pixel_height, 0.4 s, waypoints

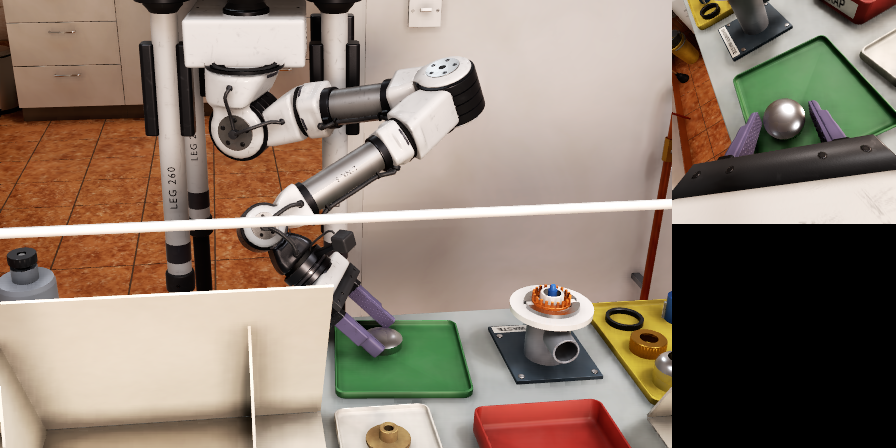R 63 639 1033, 74 65 -19, -25 0 -97, 67. Camera 663, 0 41 91, 100 0 0

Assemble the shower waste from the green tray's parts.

R378333022500500500480
